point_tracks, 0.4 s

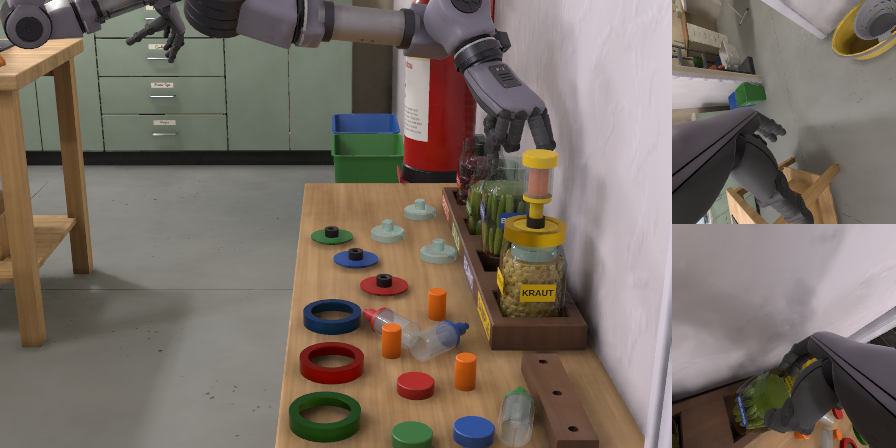R 239 -79 1257, 0 94 33, 62 26 -74, 57, tips 15 11 124, 24 82 125, 5 84 126, -12 42 56, -28 39 51. L -429 -408 2184, -65 63 42, -64 -15 -76, 96, tips 15 12 123, 26 -105 124, 5 -106 125, -16 -106 122, -40 -102 103. Base. Camera 507, 0 -95 -33
0: (519.6, 74.6, 1.218)
1: (492.4, 158.0, 1.285)
2: (536.3, 170.1, 1.228)
3: (0.015, 0.011, 0.124)
4: (0.024, 0.082, 0.125)
5: (0.005, 0.084, 0.126)
6: (-0.012, 0.042, 0.056)
7: (-0.028, 0.039, 0.051)
10: (180.3, 10.0, 2.133)
11: (130.3, 40.1, 2.140)
12: (169.6, 54.6, 2.227)
13: (0.015, 0.012, 0.123)
14: (0.026, -0.105, 0.124)
15: (0.005, -0.106, 0.125)
16: (-0.016, -0.106, 0.122)
17: (-0.040, -0.102, 0.103)
base: (0.000, 0.000, 0.000)

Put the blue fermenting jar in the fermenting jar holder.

0: (522.3, 77.8, 1.221)
1: (498.6, 162.2, 1.282)
2: (534.5, 171.8, 1.237)
3: (0.018, 0.047, 0.117)
4: (0.022, 0.063, 0.122)
5: (0.005, 0.063, 0.120)
6: (-0.011, 0.041, 0.057)
7: (-0.027, 0.039, 0.051)
10: (180.5, 10.0, 2.133)
11: (130.6, 40.1, 2.140)
12: (169.8, 54.6, 2.227)
